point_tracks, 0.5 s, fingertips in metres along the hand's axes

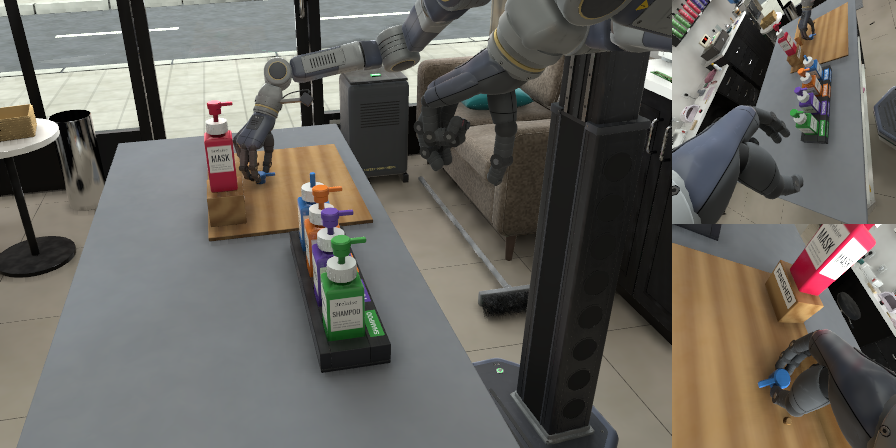R -178 -118 1520, 3 89 46, -54 41 -74, 22, tips 15 29 123, 23 66 125, 6 66 125, -10 40 60, -21 40 54. L 144 -66 706, 3 89 46, 70 31 -64, 54, tips 16 -12 125, 24 -82 126, 6 -81 125, -10 -40 66, -22 -39 60. Base. Camera 627, -3 -88 -46
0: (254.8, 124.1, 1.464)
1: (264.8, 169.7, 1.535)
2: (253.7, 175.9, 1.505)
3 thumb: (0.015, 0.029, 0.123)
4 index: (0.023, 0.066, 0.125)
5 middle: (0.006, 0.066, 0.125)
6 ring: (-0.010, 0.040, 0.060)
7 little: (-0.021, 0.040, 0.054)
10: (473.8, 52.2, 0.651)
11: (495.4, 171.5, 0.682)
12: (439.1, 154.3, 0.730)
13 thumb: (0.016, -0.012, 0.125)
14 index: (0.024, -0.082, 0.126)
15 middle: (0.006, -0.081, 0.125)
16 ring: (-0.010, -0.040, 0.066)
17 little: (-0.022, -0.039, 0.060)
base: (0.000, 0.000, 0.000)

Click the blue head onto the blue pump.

0: (254.8, 109.3, 1.437)
1: (263.1, 157.4, 1.503)
2: (255.7, 161.3, 1.483)
3 thumb: (0.016, 0.036, 0.122)
4 index: (0.023, 0.062, 0.124)
5 middle: (0.006, 0.062, 0.123)
6 ring: (-0.010, 0.042, 0.056)
7 little: (-0.021, 0.041, 0.052)
10: (473.7, 52.3, 0.650)
11: (495.3, 171.5, 0.682)
12: (439.1, 154.4, 0.730)
13 thumb: (0.015, -0.012, 0.125)
15 middle: (0.005, -0.081, 0.125)
17 little: (-0.021, -0.039, 0.060)
